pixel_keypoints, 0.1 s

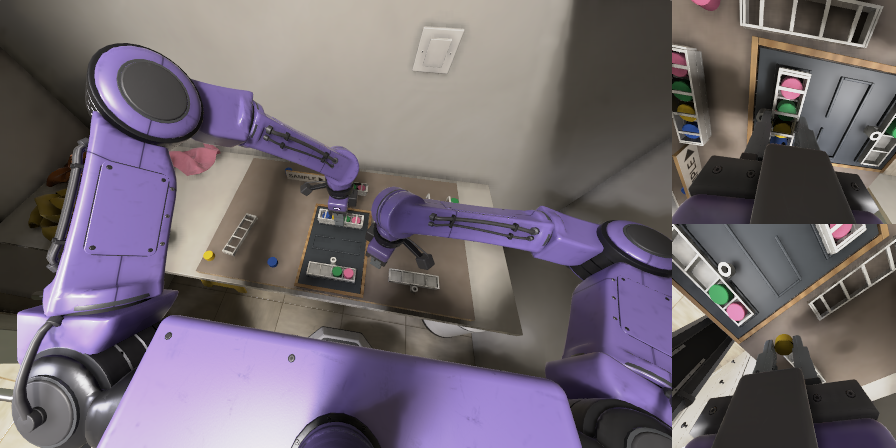R 113 87 575, 1 52 85, 58 -70 42, 26. L 15 -24 685, 3 52 86, -17 85 -50, 35. Base. Head 9 59. Camera 628, 0 -51 -86

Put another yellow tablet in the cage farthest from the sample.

R516521492512563493515543494 L503450502502497505505479499 B500500500
